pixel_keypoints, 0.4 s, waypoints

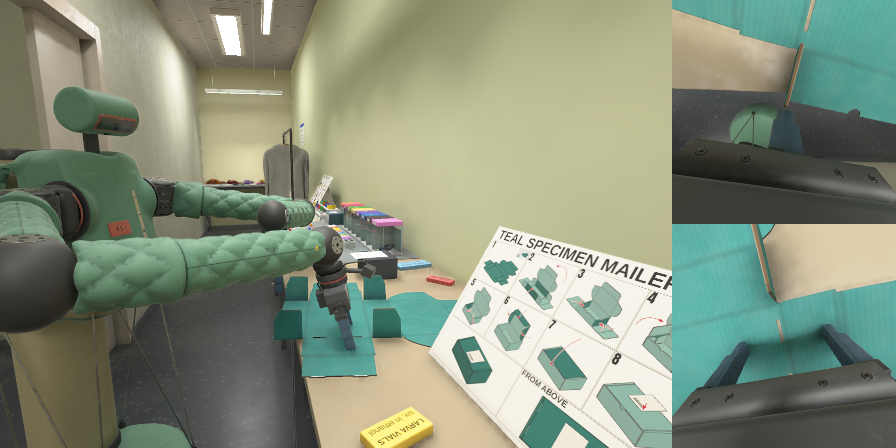R 29 245 843, 27 95 17, 2 17 -98, 104. L -162 182 1061, 6 98 18, 2 18 -98, 0. Base. Camera 404, -1 -98 -17

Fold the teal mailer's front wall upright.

R497599505510653507513693500 L449521497451584492453579500 B500500500
